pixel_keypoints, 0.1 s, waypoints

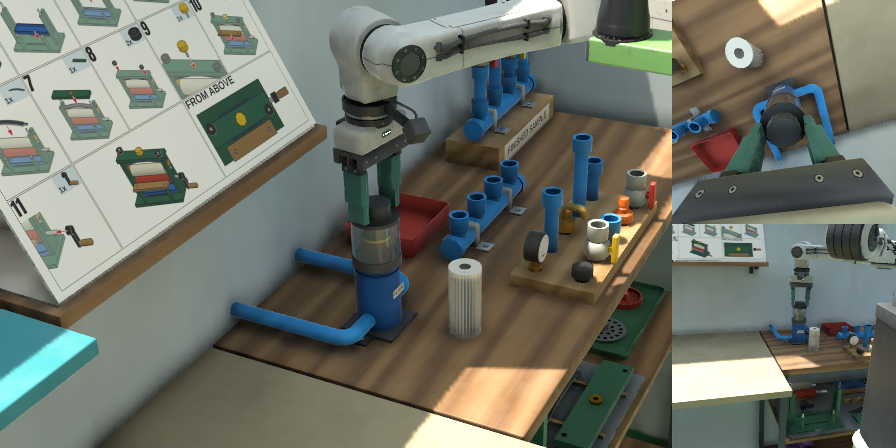R 50 -25 1468, 5 88 47, -64 39 -66, 53. Base. Camera 849, -5 -88 -47

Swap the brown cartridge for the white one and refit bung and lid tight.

R533344500565466486510475515 B501500500
